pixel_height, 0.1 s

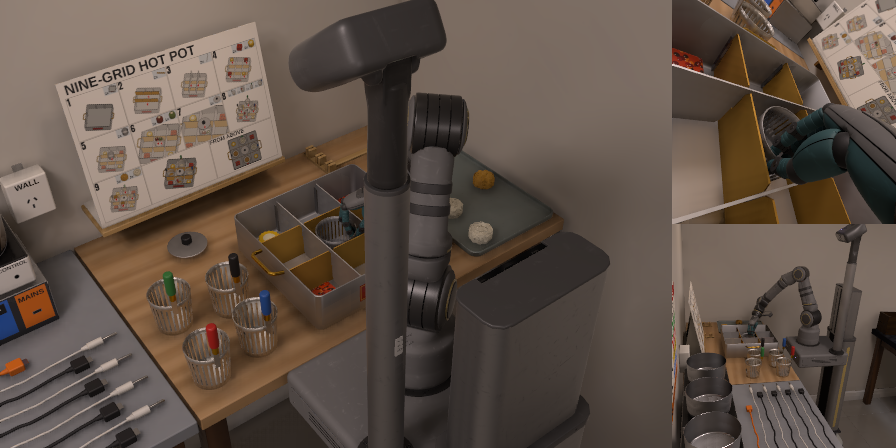R 3 1037 1275, -9 100 1, -98 -9 16, 0, tips 12 34 104, 20 44 105, 4 44 105. Base. Camera 1109, -2 62 78, 100 3 0

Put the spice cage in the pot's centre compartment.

R355232070500500500501t502508497i498496498m500496498 B500500500
